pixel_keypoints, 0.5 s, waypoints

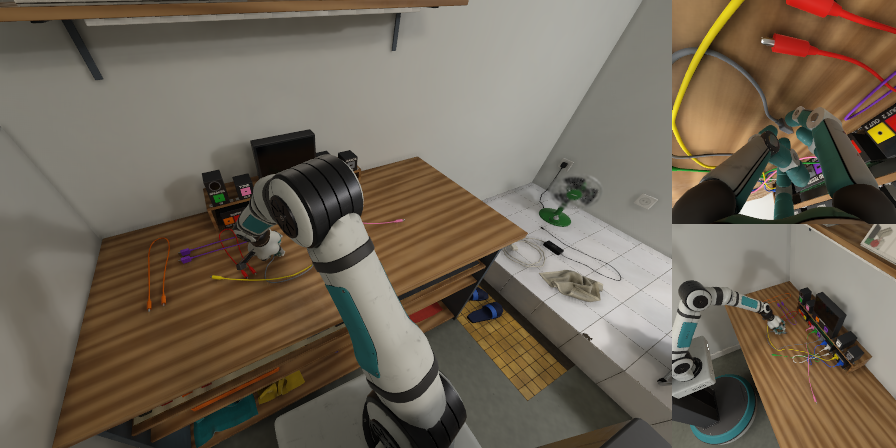R -230 99 927, -1 37 93, 0 -93 37, 35, tips 0 28 100, 16 -5 147, 15 19 147, -14 20 147, -15 -5 146. Base. Camera 735, 0 -73 -68

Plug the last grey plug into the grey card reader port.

R431521520437553509439528518t500500499i500500500m500500500r500500500l500500500 B500500500
